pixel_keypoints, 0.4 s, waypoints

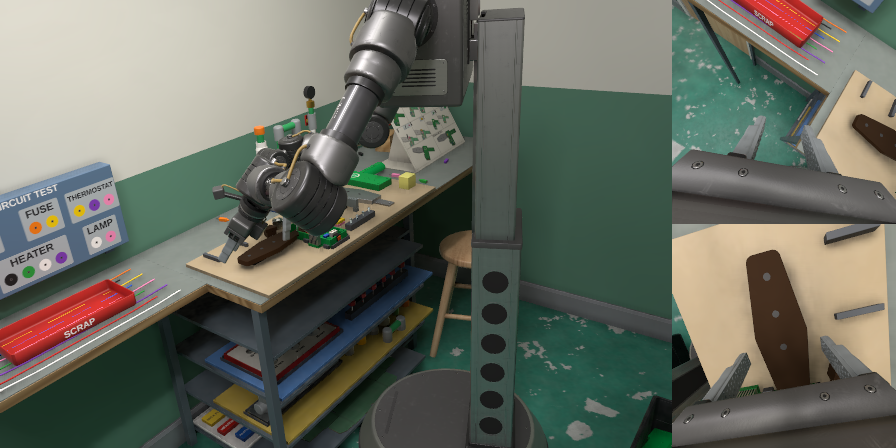R -185 24 1747, -2 96 29, -78 -20 59, 98. L -248 63 1393, -49 72 49, 26 -42 87, 50. Base. Camera 797, -8 -91 -41

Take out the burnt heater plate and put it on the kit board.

R436468504450534504421522504 L414483500 B500500500
